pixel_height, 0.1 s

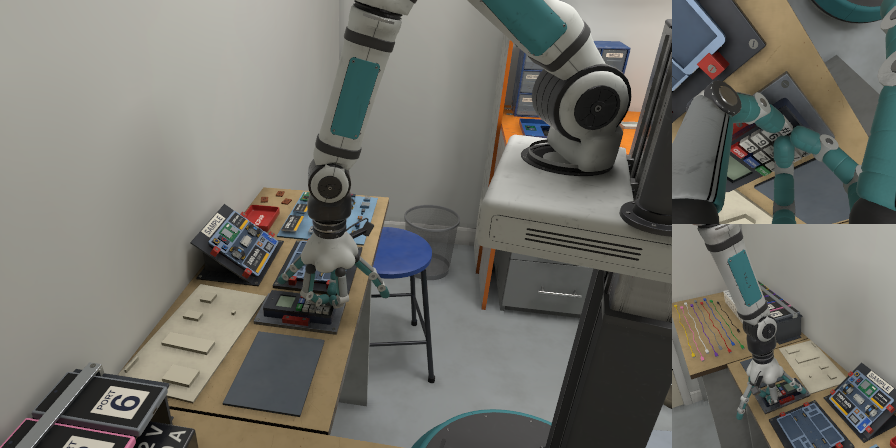R -13 604 821, 0 100 0, -20 0 -98, 11, tips 0 -13 133, 100 -33 139, 8 11 133, -8 11 132, -106 -34 136. Base. Camera 637, 0 47 88, 100 0 0

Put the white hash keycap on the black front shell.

R329299031500500500497t500501499i500500501m499499499r500499500l500500500 B500500500
